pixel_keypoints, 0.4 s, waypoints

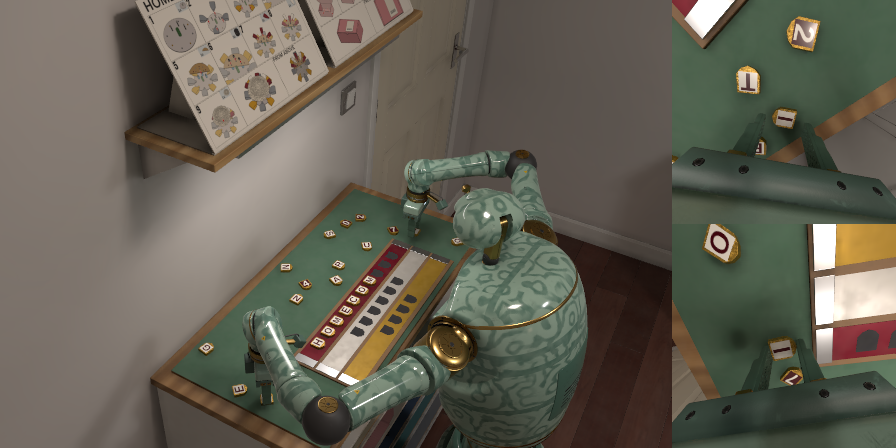R 238 17 2243, -3 79 61, -42 54 -73, 34. L -166 390 1726, -3 80 60, 15 60 -79, 51. Base. Camera 1407, 3 -79 -61

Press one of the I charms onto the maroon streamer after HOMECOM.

R567472469562514469565527471 L428692500 B500499500
